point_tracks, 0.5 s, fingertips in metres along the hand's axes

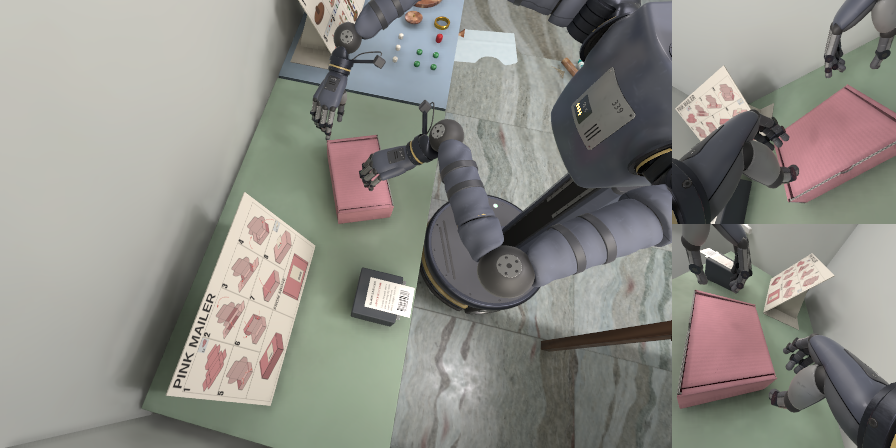R -3 -289 1033, 1 55 83, -47 74 -48, 53, tips 15 19 125, 21 100 125, 4 73 126, -12 74 122, -28 77 109. L 110 -128 946, -12 36 92, 99 -5 15, 39, tips 15 -19 125, 21 -74 125, 4 -71 126, -12 -72 122, -28 -73 109. Base. Camera 973, 1 -39 -92
0: (333.1, 86.6, 0.933)
1: (339.7, 115.3, 1.051)
2: (327.7, 130.6, 1.016)
3 thumb: (0.015, 0.019, 0.125)
4 index: (0.021, 0.100, 0.125)
5 middle: (0.004, 0.073, 0.126)
6 ring: (-0.012, 0.074, 0.122)
7 little: (-0.028, 0.077, 0.109)
10: (388.7, 149.5, 0.835)
11: (387.6, 174.3, 0.950)
12: (366.0, 174.9, 0.942)
13 thumb: (0.015, -0.019, 0.125)
14 index: (0.021, -0.074, 0.125)
15 middle: (0.004, -0.071, 0.126)
16 ring: (-0.012, -0.072, 0.122)
17 little: (-0.028, -0.073, 0.109)
base: (0.000, 0.000, 0.000)

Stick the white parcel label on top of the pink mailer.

0: (355.7, 74.3, 0.902)
1: (354.8, 100.0, 1.024)
2: (351.6, 117.0, 0.997)
3 thumb: (0.015, 0.023, 0.125)
4 index: (0.021, 0.098, 0.125)
5 middle: (0.004, 0.070, 0.126)
6 ring: (-0.012, 0.072, 0.122)
7 little: (-0.028, 0.072, 0.109)
10: (430.3, 194.1, 0.789)
11: (406.9, 213.2, 0.901)
12: (392.1, 210.3, 0.884)
13 thumb: (0.015, -0.024, 0.124)
14 index: (0.021, -0.071, 0.125)
15 middle: (0.004, -0.069, 0.125)
16 ring: (-0.013, -0.071, 0.122)
17 little: (-0.028, -0.072, 0.109)
